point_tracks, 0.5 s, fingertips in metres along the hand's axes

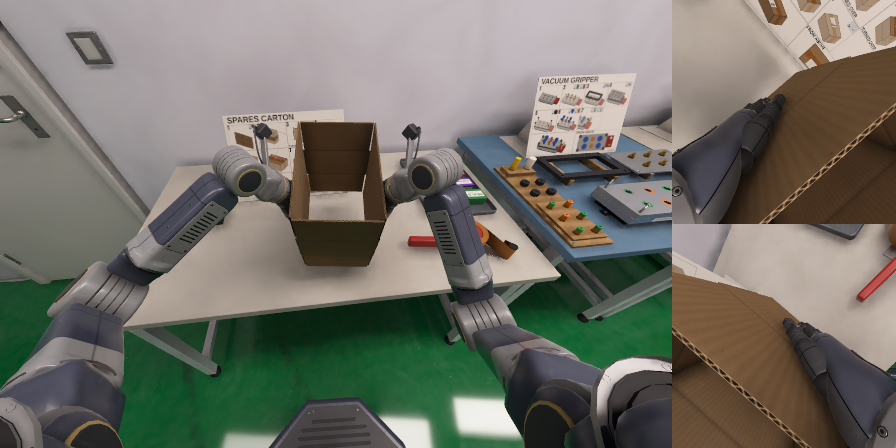R 37 -64 597, -88 8 46, 47 18 86, 29, tips 56 104 74, 27 143 97, 4 154 102, -18 144 97, -40 123 85. L -32 -65 597, 88 8 46, 47 -18 -86, 30, tips 57 -104 74, 27 -144 96, 4 -154 100, -17 -145 97, -40 -123 85. Base. Head -3 47. Camera 1373, 0 -68 -73
0: (398.0, 190.2, 0.542)
1: (345.6, 194.5, 0.576)
2: (353.8, 199.9, 0.619)
3 thumb: (0.056, 0.104, 0.074)
4 index: (0.027, 0.143, 0.097)
5 middle: (0.004, 0.154, 0.102)
6 ring: (-0.018, 0.144, 0.097)
7 little: (-0.040, 0.123, 0.085)
10: (274.1, 189.9, 0.541)
11: (326.6, 194.0, 0.575)
12: (318.0, 199.6, 0.618)
13 thumb: (0.057, -0.104, 0.074)
14 index: (0.027, -0.144, 0.096)
15 middle: (0.004, -0.154, 0.100)
16 ring: (-0.017, -0.145, 0.097)
17 little: (-0.040, -0.123, 0.085)
base: (0.000, 0.000, 0.000)
head: (-0.052, 0.820)

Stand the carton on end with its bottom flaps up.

0: (396.0, 196.7, 0.571)
1: (346.3, 203.8, 0.603)
2: (354.3, 212.9, 0.641)
3 thumb: (0.057, 0.104, 0.075)
5 middle: (0.005, 0.153, 0.102)
6 ring: (-0.018, 0.144, 0.099)
7 little: (-0.039, 0.123, 0.085)
10: (275.4, 195.8, 0.574)
11: (324.8, 204.4, 0.604)
12: (316.9, 213.1, 0.642)
13 thumb: (0.054, -0.104, 0.075)
14 index: (0.027, -0.143, 0.097)
15 middle: (0.005, -0.154, 0.102)
16 ring: (-0.018, -0.145, 0.097)
